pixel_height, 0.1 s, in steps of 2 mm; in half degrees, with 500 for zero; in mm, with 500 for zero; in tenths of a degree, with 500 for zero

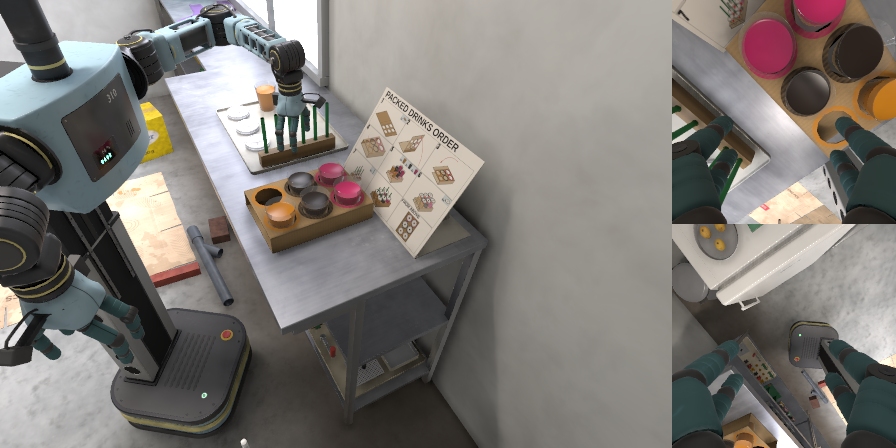R -328 510 283, 0 100 1, -100 0 5, 84, tips 18 -50 132, 19 50 131, -19 50 131, -19 -50 131. L -108 610 964, 2 100 0, -26 0 -97, 95, tips 19 56 131, 19 -56 131, -19 -56 131, -19 56 131. Base. Camera 1698, 1 70 71, 100 -1 0

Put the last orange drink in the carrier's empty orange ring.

R094340594500500500500i500500500m500500500r500500500 L287119549500494499499t500499501i500500500m500501500r500499500 B500500500
